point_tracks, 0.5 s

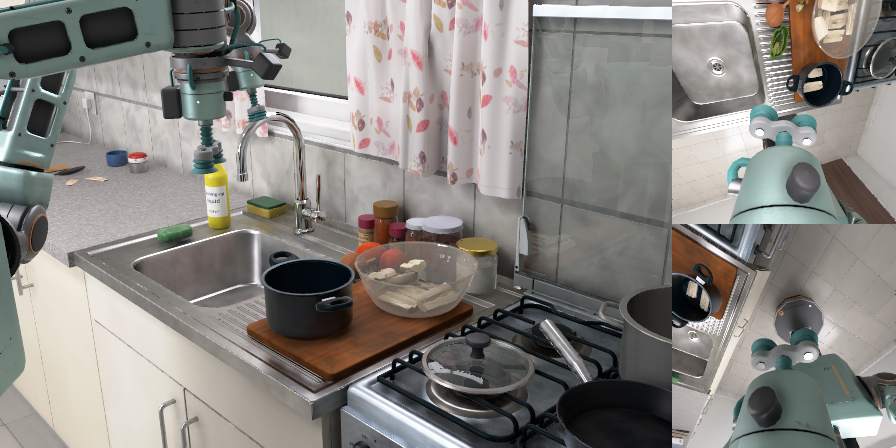R -156 -71 906, 3 95 32, -7 32 -94, 40. L -147 -197 1399, 20 97 14, 33 6 -94, 40. Camera 603, -3 -95 -32
0: (199.7, 65.6, 0.868)
1: (213.7, 158.9, 0.935)
2: (202.5, 171.1, 0.878)
10: (243.5, 55.8, 1.383)
11: (260.9, 118.1, 1.371)
12: (253.6, 120.3, 1.427)

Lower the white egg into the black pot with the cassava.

0: (199.2, 65.5, 0.867)
1: (213.3, 158.9, 0.934)
2: (202.0, 171.1, 0.877)
10: (270.0, 90.3, 1.441)
11: (310.1, 137.2, 1.423)
12: (290.8, 150.4, 1.463)
